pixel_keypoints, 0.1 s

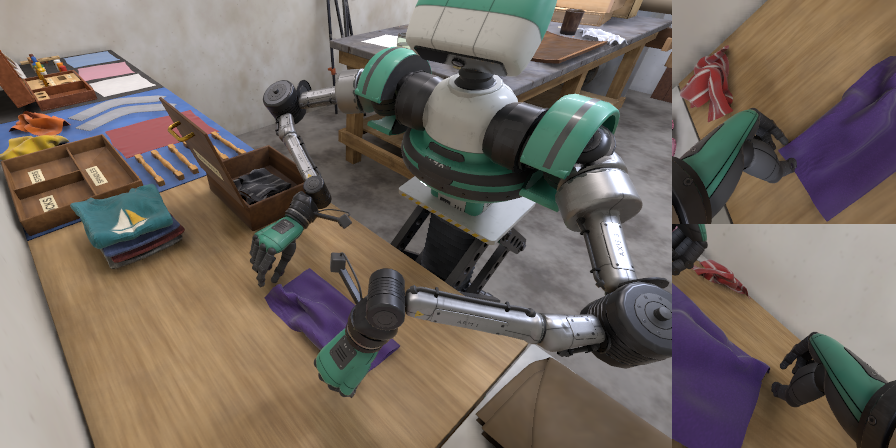R -146 120 816, -30 91 28, -55 7 -83, 13, tips 15 27 124, 15 66 125, 6 43 74, -10 40 65, -22 40 59. L 20 247 654, 24 50 83, 80 -58 12, 13, tips 15 -27 124, 15 -66 125, 6 -44 74, -10 -40 66, -21 -39 59. Base. Camera 641, 0 -78 -63

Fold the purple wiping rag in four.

R441496484436568496424575489t500499500i500502500m500500500r500500501l500499500 L492684458515706463496726458t500503500i500498500m500500500r500500500l500500500 B500500500
